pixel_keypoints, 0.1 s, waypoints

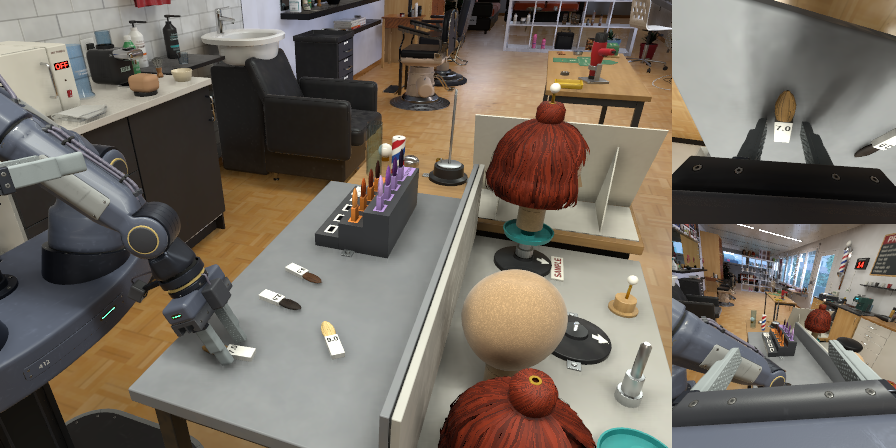R -324 -67 559, 62 -32 72, 77 6 -64, 110. L -166 194 788, 44 83 34, 23 -47 85, 42. Base. Camera 559, -2 -88 -48

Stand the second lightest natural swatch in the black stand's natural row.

R112455501193412501239409501 L355591501398673479392687522 B500500500
